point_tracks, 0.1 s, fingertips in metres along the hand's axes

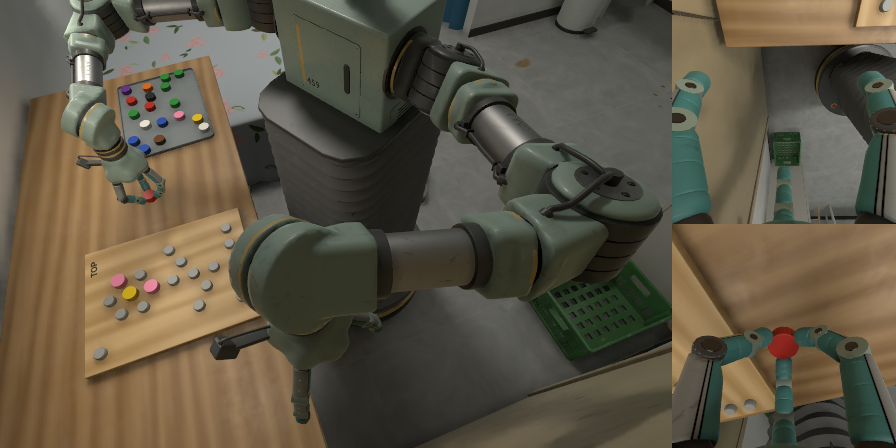R -463 -76 909, 4 52 85, 50 -75 43, 26, tips 0 -21 146, 18 10 146, -18 10 146. L -24 161 486, 4 53 85, -75 -54 37, 142, tips 0 82 147, 71 -41 147, -71 -41 147. Base. Camera 1574, -4 -53 -85
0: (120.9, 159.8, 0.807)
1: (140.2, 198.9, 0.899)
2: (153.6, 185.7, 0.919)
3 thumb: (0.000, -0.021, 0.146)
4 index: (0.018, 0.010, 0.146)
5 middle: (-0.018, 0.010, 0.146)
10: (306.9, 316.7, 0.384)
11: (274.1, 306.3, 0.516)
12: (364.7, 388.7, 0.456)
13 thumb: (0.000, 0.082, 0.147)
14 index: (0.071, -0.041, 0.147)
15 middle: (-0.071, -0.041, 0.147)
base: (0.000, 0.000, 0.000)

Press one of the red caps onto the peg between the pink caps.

0: (112.2, 186.5, 0.767)
1: (135.1, 222.2, 0.863)
2: (145.2, 212.9, 0.876)
3 thumb: (0.000, -0.013, 0.142)
4 index: (0.005, 0.003, 0.140)
5 middle: (-0.007, 0.003, 0.141)
10: (307.1, 316.7, 0.384)
11: (274.2, 306.3, 0.516)
12: (364.7, 388.8, 0.456)
